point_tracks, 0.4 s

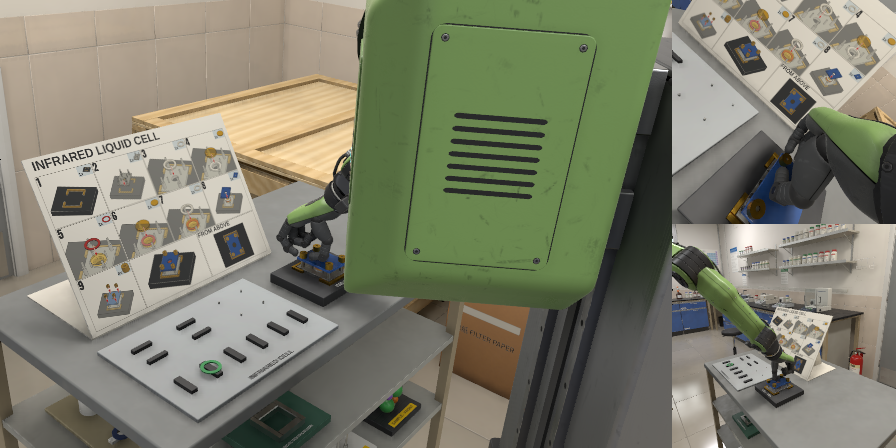R -61 67 1300, -6 91 41, -90 -23 37, 12, tips 18 28 106, 17 66 108, 6 44 74, -10 40 66. Base. Camera 658, 7 -90 -42
0: (305.9, 200.1, 1.251)
1: (310.7, 260.2, 1.294)
2: (295.8, 256.1, 1.306)
3: (0.018, 0.028, 0.106)
4: (0.017, 0.066, 0.108)
5: (0.006, 0.044, 0.074)
6: (-0.010, 0.040, 0.066)
base: (0.000, 0.000, 0.000)

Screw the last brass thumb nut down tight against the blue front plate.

0: (305.4, 200.2, 1.251)
1: (308.7, 259.8, 1.296)
2: (296.8, 256.5, 1.305)
3: (0.018, 0.032, 0.107)
4: (0.019, 0.061, 0.108)
6: (-0.010, 0.041, 0.066)
